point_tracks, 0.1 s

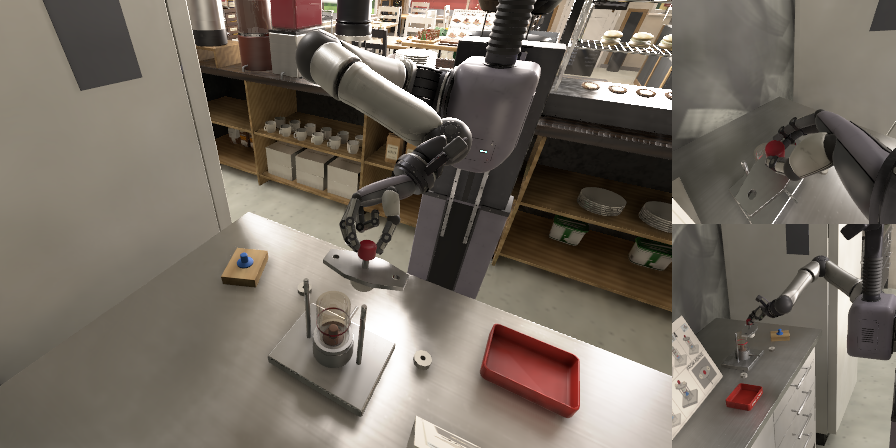R 44 29 470, -16 96 -22, -98 -13 14, 18, tips 12 23 104, 20 54 105, 5 54 105, -8 36 47. Base. Camera 510, 2 -80 -59
0: (377.7, 164.7, 0.497)
1: (380.0, 245.5, 0.467)
2: (353.0, 241.7, 0.473)
3: (0.012, 0.023, 0.104)
4: (0.020, 0.054, 0.105)
5: (0.005, 0.054, 0.105)
6: (-0.008, 0.036, 0.047)
base: (0.000, 0.000, 0.000)

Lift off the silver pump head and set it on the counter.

0: (396.4, 187.9, 0.531)
1: (400.0, 264.0, 0.503)
2: (384.2, 262.6, 0.504)
3: (0.015, 0.050, 0.092)
4: (0.018, 0.040, 0.100)
5: (0.004, 0.041, 0.099)
